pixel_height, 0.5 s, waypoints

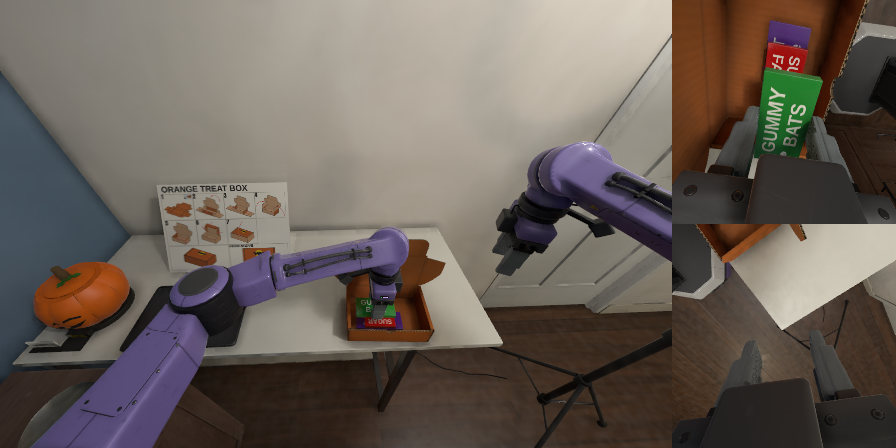R 361 377 331, -1 100 0, 37 0 93, 50. L 103 542 321, -1 100 -1, -2 -1 -100, 49. Base. Camera 647, 0 64 76, 100 0 0

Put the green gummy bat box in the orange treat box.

R502258270 L379313047501500499495 B500500500
